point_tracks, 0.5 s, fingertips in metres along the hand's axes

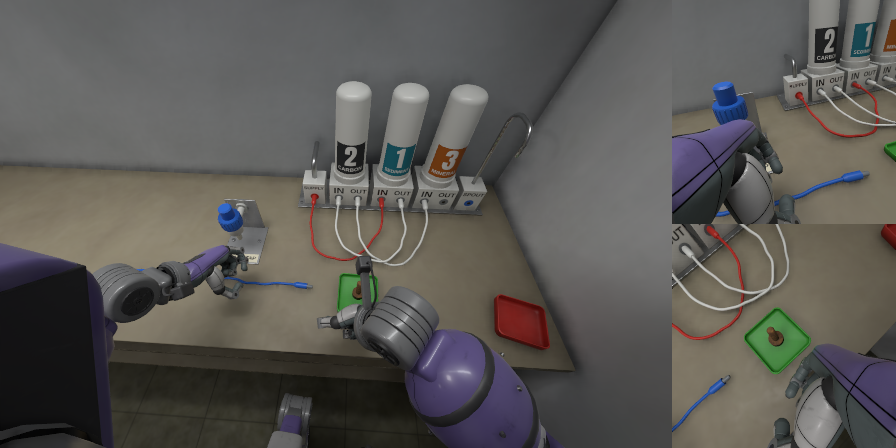R -10 186 490, -76 32 56, 63 19 75, 15, tips 17 26 106, 17 68 107, 7 43 74, -10 40 66. L -202 121 562, 45 56 69, -4 79 -61, 16, tips 17 -25 107, 17 -68 108, 6 -43 74, -10 -40 66. Base. Head 14 52. Camera 588, 0 -61 -79
0: (384.0, 312.6, 0.422)
1: (323.5, 320.8, 0.477)
2: (335.3, 319.2, 0.503)
3 thumb: (0.017, 0.026, 0.106)
4 index: (0.017, 0.068, 0.107)
5 middle: (0.007, 0.043, 0.074)
6 ring: (-0.010, 0.040, 0.066)
10: (198.6, 251.6, 0.479)
11: (241.3, 285.5, 0.551)
12: (245.5, 270.6, 0.573)
13 thumb: (0.017, -0.025, 0.107)
14 index: (0.017, -0.068, 0.108)
15 middle: (0.006, -0.043, 0.074)
16 ring: (-0.010, -0.040, 0.066)
base: (0.000, 0.000, 0.000)
head: (0.243, 0.909)

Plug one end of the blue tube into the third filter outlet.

0: (383.9, 312.7, 0.422)
1: (323.4, 320.9, 0.477)
2: (335.2, 319.2, 0.503)
5 middle: (0.007, 0.043, 0.073)
10: (198.4, 251.7, 0.479)
11: (241.2, 285.5, 0.551)
12: (245.4, 270.6, 0.573)
base: (-0.034, -0.053, -0.103)
head: (0.241, 0.906)
